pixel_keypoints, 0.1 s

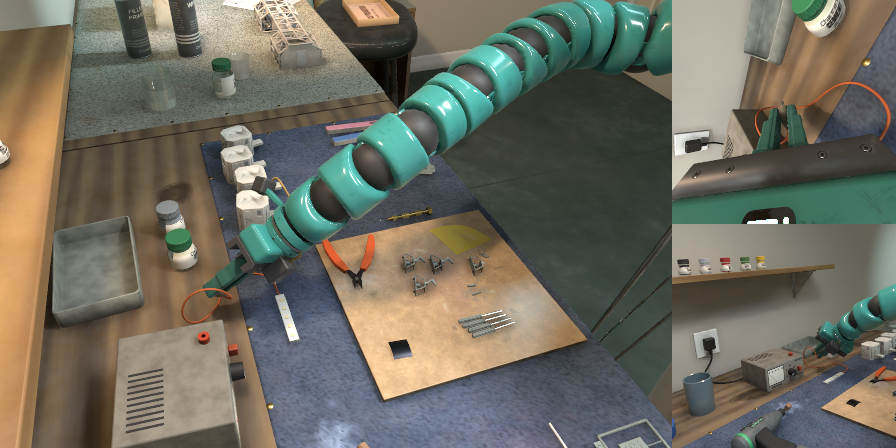R -167 89 770, -77 58 26, 35 4 94, 11. Camera 620, 0 -77 -64

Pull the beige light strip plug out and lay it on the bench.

R440539515374613519382604514
